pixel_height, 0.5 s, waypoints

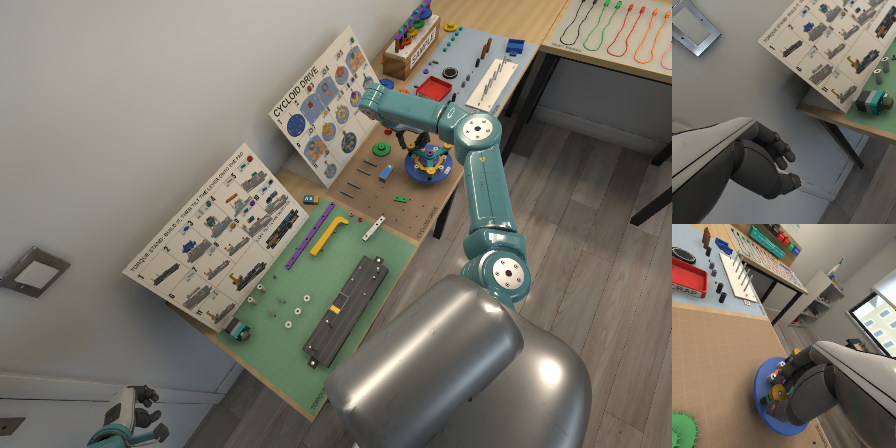R 121 823 703, 0 100 0, 100 0 -1, 21, tips 14 28 125, 24 64 125, 7 64 125. L -496 773 2, 0 100 -1, 63 -1 -78, 16, tips 15 -31 125, 24 -63 126, 7 -63 126. Base. Camera 916, -11 87 47, 99 13 0

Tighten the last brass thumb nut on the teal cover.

R410144093500377500510t500496500i500506500m500506500 L151407144t500501500i500500500m500500500 B500500500
